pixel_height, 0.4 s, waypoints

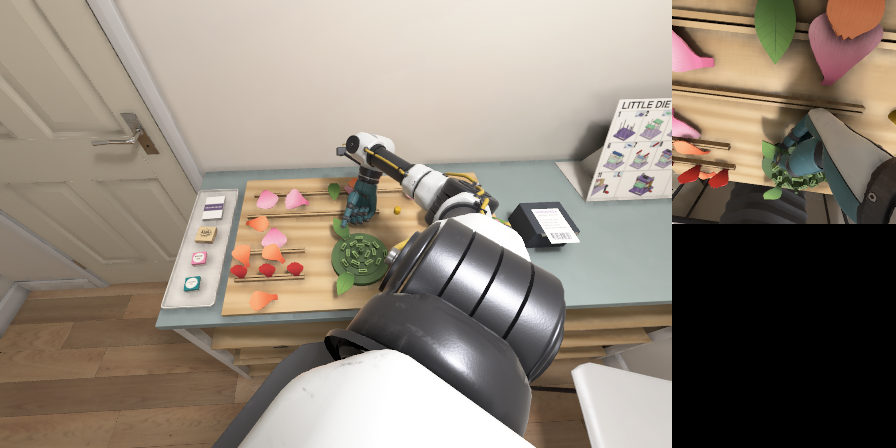R 24 637 477, -47 29 -83, 19 95 23, 0, tips 15 37 125, 17 51 126, 6 45 62, -10 43 56, -22 42 51. Base. Head -53 53. Camera 691, 0 80 60, 100 0 0

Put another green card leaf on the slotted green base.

R344224054500500500509t500494500i498513500m500498506r500499505l501498505 B500500500
